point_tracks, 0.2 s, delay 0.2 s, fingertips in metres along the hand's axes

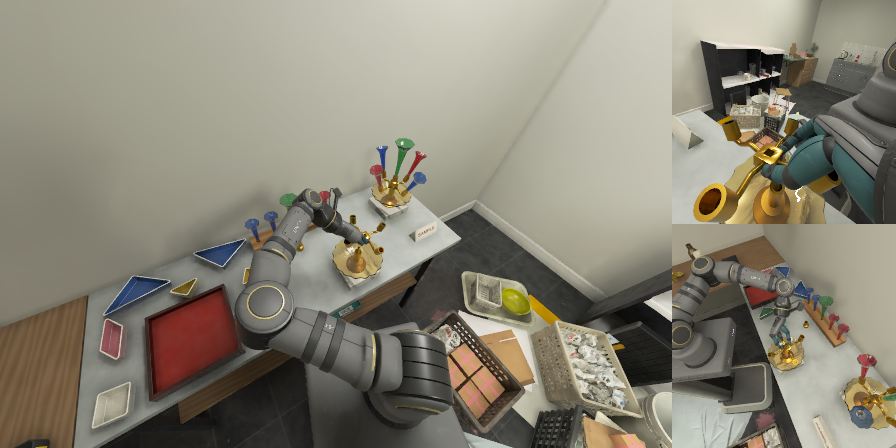R 80 45 735, 41 26 88, 67 57 -48, 13, tips 18 21 104, 12 55 105, 6 38 53. Camera 768, 3 -65 -76
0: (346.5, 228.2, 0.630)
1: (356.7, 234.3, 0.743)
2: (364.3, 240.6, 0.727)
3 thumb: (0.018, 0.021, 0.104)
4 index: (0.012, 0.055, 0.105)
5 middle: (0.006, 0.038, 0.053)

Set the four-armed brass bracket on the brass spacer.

0: (338.7, 231.0, 0.637)
1: (355.2, 239.0, 0.741)
2: (358.8, 243.5, 0.730)
3 thumb: (0.016, 0.046, 0.095)
4 index: (0.018, 0.030, 0.094)
